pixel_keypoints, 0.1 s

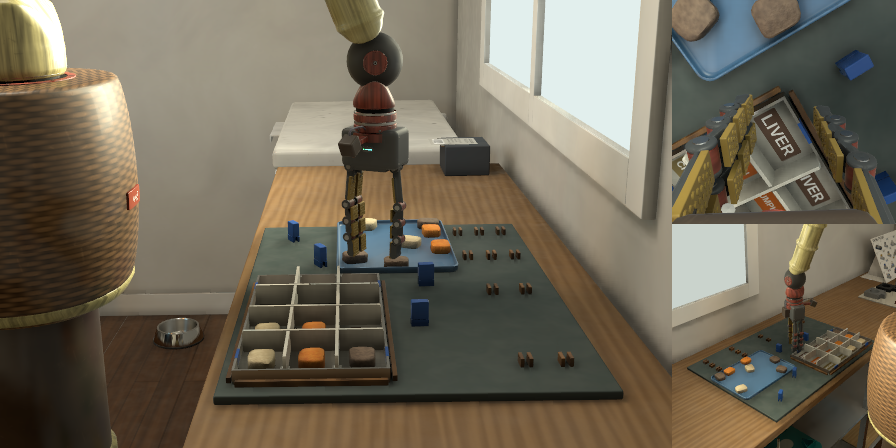R 61 28 1340, 2 96 27, 89 11 -45, 52. Camera 487, -2 -96 -28

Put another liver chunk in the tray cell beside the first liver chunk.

R546405523525515518569519526
